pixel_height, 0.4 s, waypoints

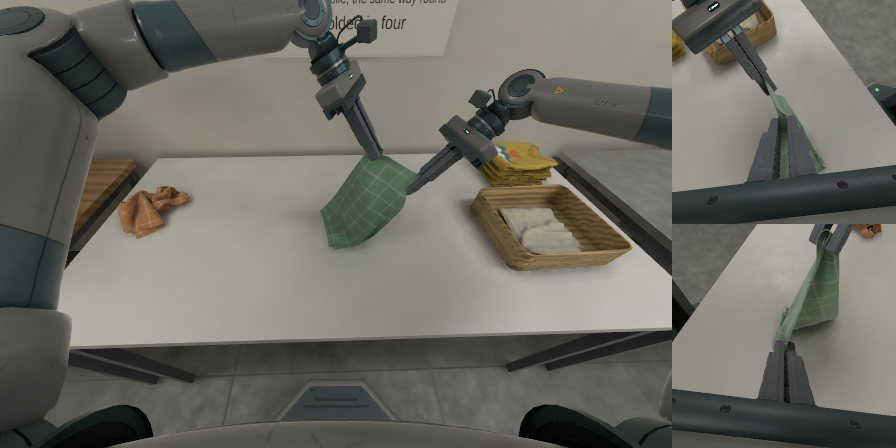R 194 368 449, -66 74 -15, -22 0 97, 2. L 85 279 453, 52 84 -14, -31 3 -95, 10. Base. Head 0 49. Camera 576, 0 75 66, 100 0 0

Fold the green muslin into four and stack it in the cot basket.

R409162278504510480499 L358131347495486493491 B501499501 E500499
